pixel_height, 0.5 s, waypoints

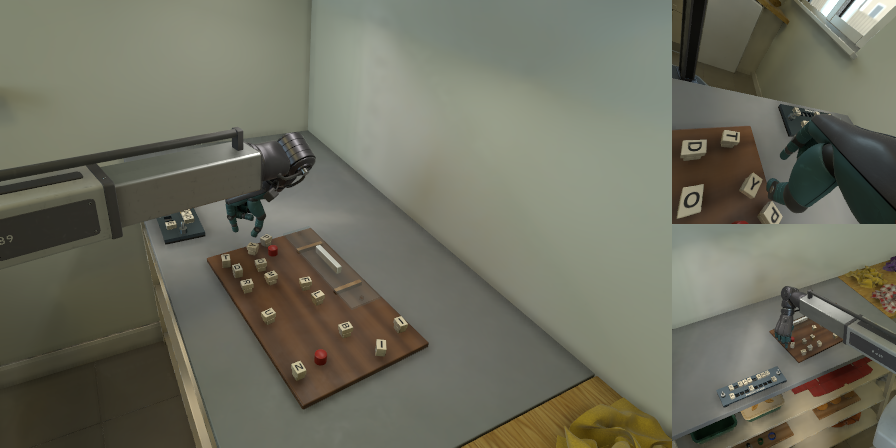R -171 593 881, -1 100 0, -96 -1 28, 14, tips 15 24 122, 15 70 123, 6 36 87, -8 32 78, -19 32 70. Base. Camera 654, 3 54 84, 100 -6 0

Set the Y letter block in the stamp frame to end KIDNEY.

R244229060499501499501t500500500i500499500m500500500r500499499l500500501 B500500500
